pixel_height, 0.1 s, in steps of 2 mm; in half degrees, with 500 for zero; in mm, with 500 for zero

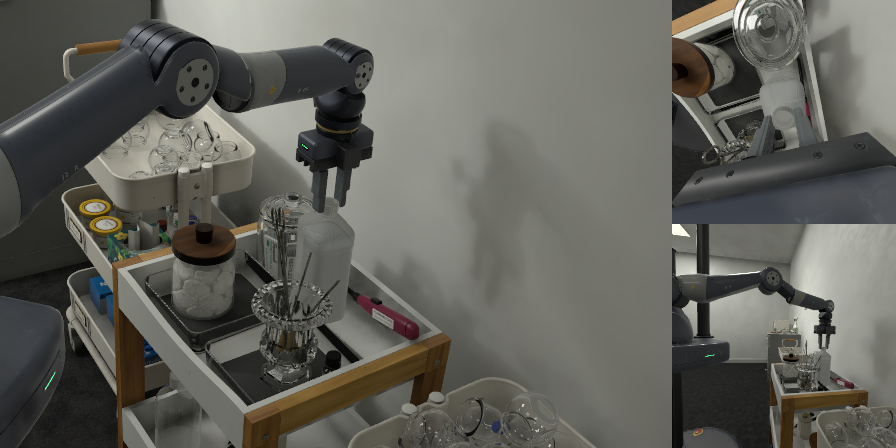R 58 716 1261, 0 100 0, 81 0 58, 30. Camera 1515, 5 51 86, 100 -10 0

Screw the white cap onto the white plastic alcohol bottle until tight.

R327203397499501501470
